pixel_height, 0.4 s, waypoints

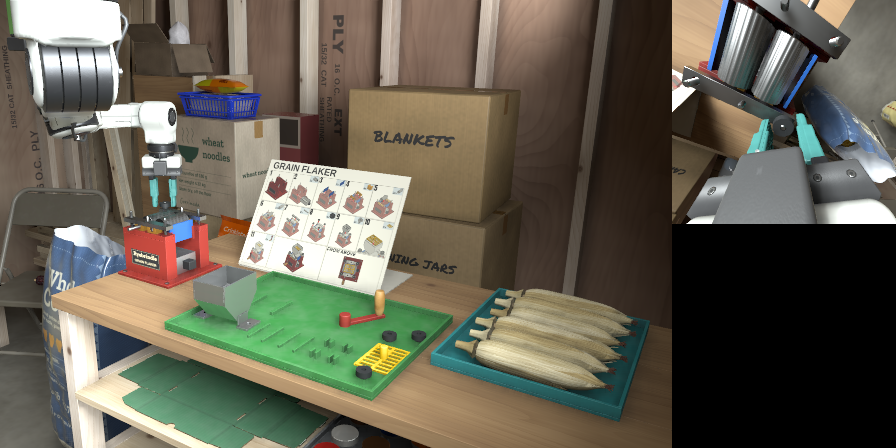R -448 381 1543, 0 100 0, -99 0 -13, 36. Base. Camera 544, 0 27 96, 100 -2 0

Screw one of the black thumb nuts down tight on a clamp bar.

R163201163500449500500 B500500500
